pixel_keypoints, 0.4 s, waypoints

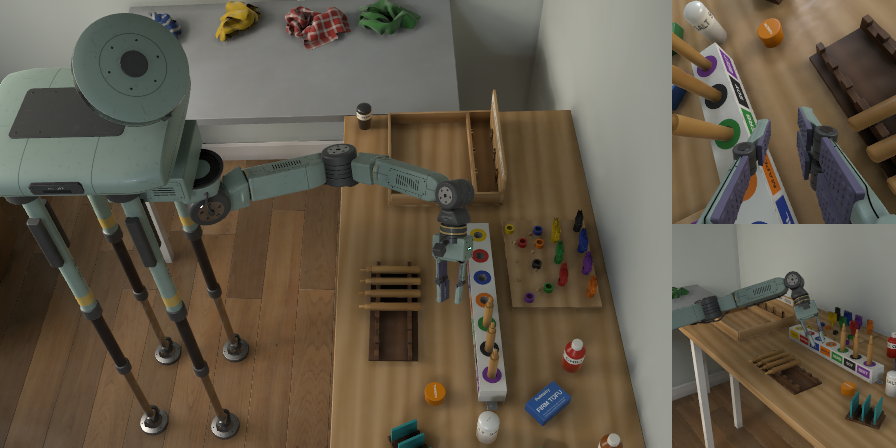R 276 170 1884, -1 98 22, -82 -13 55, 27. Base. Camera 1680, -7 -63 -77

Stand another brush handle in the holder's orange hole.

R588536489597606501584596506 B500500500
